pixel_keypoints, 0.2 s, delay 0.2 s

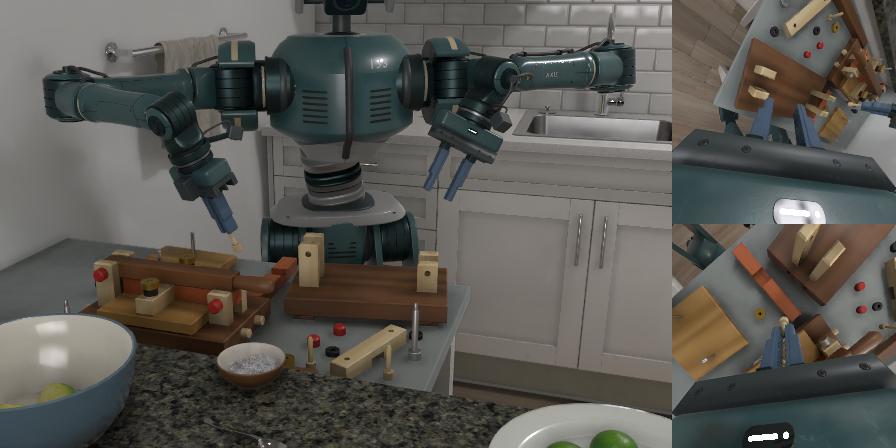R -184 1 1260, 35 82 45, 70 9 -71, 6. L 175 -59 1251, -44 90 7, -89 -42 -16, 29. Base. Camera 543, -1 -95 -31

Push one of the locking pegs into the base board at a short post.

R351396484390478487396480489 L591347507539422507563444488 B500500500
